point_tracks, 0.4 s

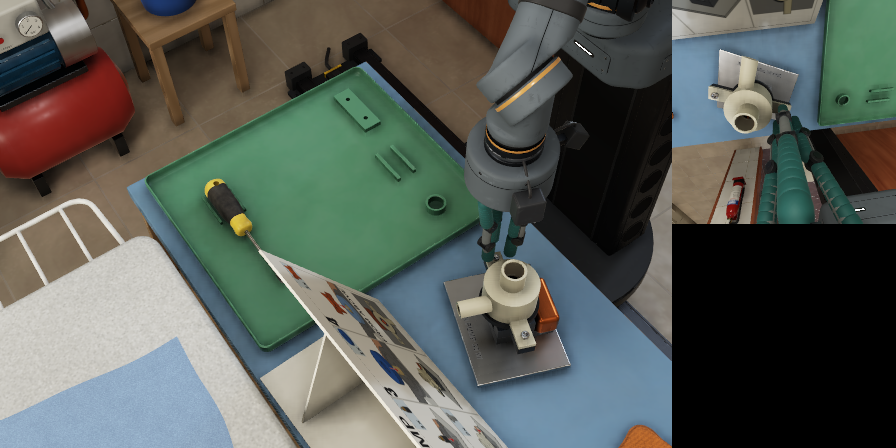R 205 26 1113, 6 57 82, -95 -23 23, 18. Base. Camera 1862, -6 -58 -81
0: (505.6, 186.4, 1.015)
1: (511.2, 247.0, 1.109)
2: (481.8, 240.1, 1.118)
base: (0.000, 0.000, 0.000)

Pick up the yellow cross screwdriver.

0: (509.4, 162.9, 0.981)
1: (514.7, 227.6, 1.075)
2: (484.4, 220.6, 1.083)
